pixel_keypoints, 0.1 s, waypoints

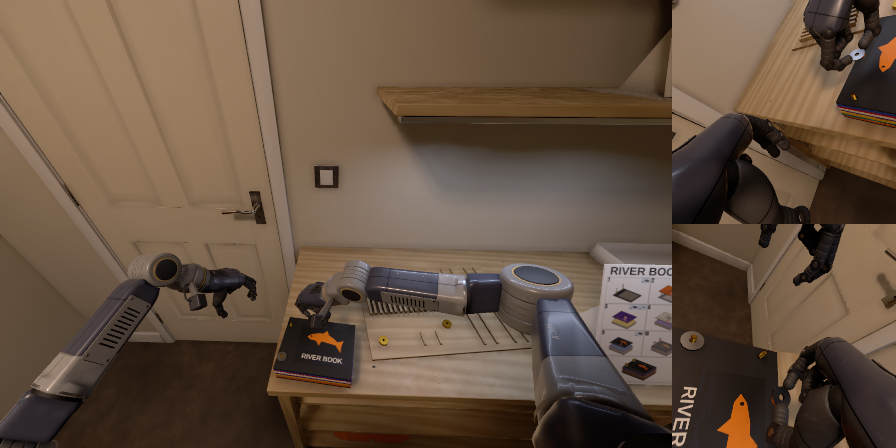R -63 261 653, 0 82 57, -84 -31 44, 7, tips 18 31 106, 18 62 108, 7 43 65, -10 41 58, -21 41 52. L -266 218 645, 0 82 57, -68 42 -60, 63, tips 15 -8 124, 23 -86 125, 6 -86 125, -10 -40 66, -21 -39 59. Base. Camera 665, 0 -82 -57

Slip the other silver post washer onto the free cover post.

R450599495457644498452639492t500503498i500496498m500500501r500500500l500500500 L390572499389632503414606496t500500500i500500500m500500500r500500500l500499499 B500501500
